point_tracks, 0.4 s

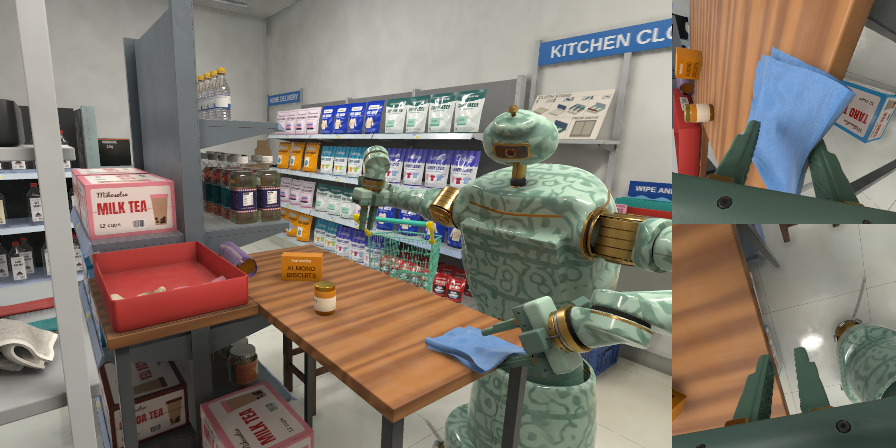R 96 7 1289, -14 96 25, 83 -3 56, 21. L 285 217 716, -52 42 74, 33 90 -28, 46. Base. Camera 374, 2 -98 -20
0: (371.1, 188.3, 1.259)
1: (360.0, 225.4, 1.278)
2: (370.1, 225.0, 1.301)
10: (559.4, 331.0, 0.626)
11: (504.1, 364.4, 0.706)
12: (487.9, 327.8, 0.725)
base: (0.000, 0.000, 0.000)

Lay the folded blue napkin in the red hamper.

0: (371.0, 188.4, 1.259)
1: (360.0, 225.5, 1.278)
2: (370.1, 225.0, 1.301)
10: (561.2, 329.1, 0.624)
11: (505.3, 362.7, 0.704)
12: (489.1, 326.0, 0.722)
